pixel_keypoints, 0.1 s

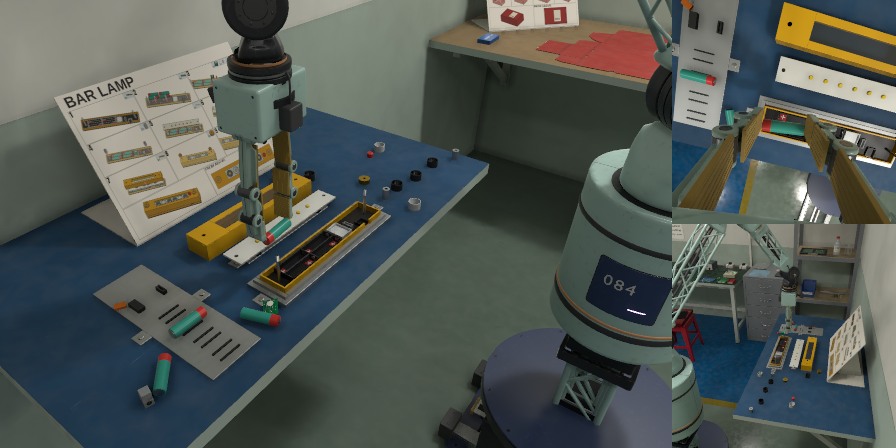R -111 -16 889, -2 82 57, 51 -49 71, 64. Base. Camera 1408, 0 -82 -58

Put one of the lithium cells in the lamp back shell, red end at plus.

R440404529430512534459482520 B500500500
